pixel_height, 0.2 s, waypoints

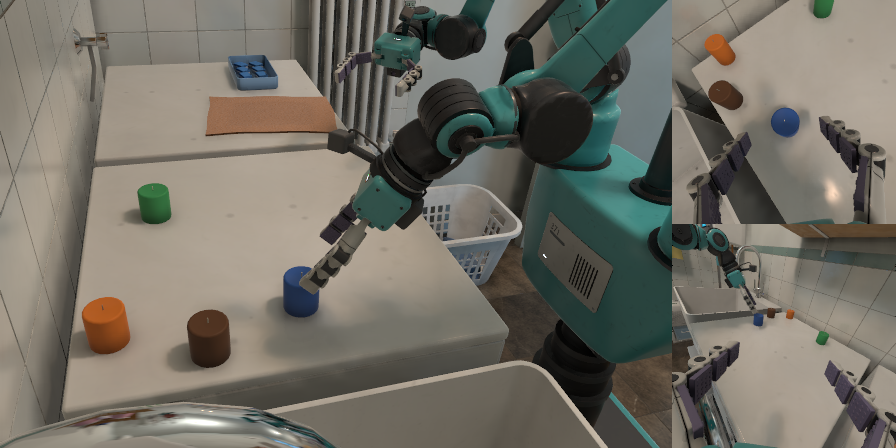R 77 358 1041, -48 24 -85, -87 1 49, 116. L 3 443 601, -53 84 12, 21 0 98, 98. Camera 534, 3 54 84, 100 -5 0

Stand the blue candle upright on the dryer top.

R366084175500500500500 L318259087
